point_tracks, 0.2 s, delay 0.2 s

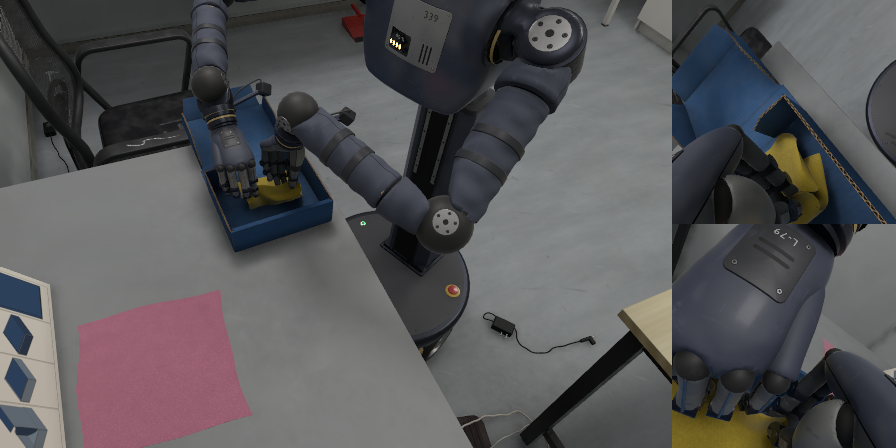R -176 -68 1040, 9 79 61, 38 54 -75, 0, tips 16 39 123, 22 51 126, 4 50 125, -13 47 121, -28 49 110. L -96 -93 1068, -4 81 58, 37 55 -75, 0, tips 16 -38 125, 18 -53 126, 3 -50 126, -13 -47 121, -28 -49 109. Base. Camera 1633, 6 -64 -77
0: (236.8, 137.9, 0.967)
1: (247.9, 187.4, 1.048)
2: (250.4, 192.2, 1.033)
3: (0.016, 0.039, 0.123)
4: (0.022, 0.051, 0.126)
5: (0.004, 0.050, 0.125)
6: (-0.013, 0.047, 0.121)
7: (-0.028, 0.049, 0.110)
10: (288.2, 126.5, 0.998)
11: (290.7, 181.4, 1.060)
12: (287.9, 176.8, 1.075)
13: (0.016, -0.038, 0.125)
14: (0.018, -0.053, 0.126)
15: (0.003, -0.050, 0.126)
16: (-0.013, -0.047, 0.121)
17: (-0.028, -0.049, 0.109)
base: (0.000, 0.000, 0.000)

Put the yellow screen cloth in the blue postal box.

0: (240.7, 152.1, 0.977)
1: (252.3, 202.8, 1.050)
2: (254.7, 207.1, 1.034)
3: (0.017, 0.057, 0.116)
4: (0.019, 0.037, 0.120)
5: (0.004, 0.044, 0.122)
10: (291.5, 140.4, 1.007)
11: (295.3, 195.7, 1.062)
12: (292.4, 191.5, 1.078)
13: (0.017, -0.061, 0.115)
14: (0.019, -0.037, 0.120)
15: (0.004, -0.042, 0.123)
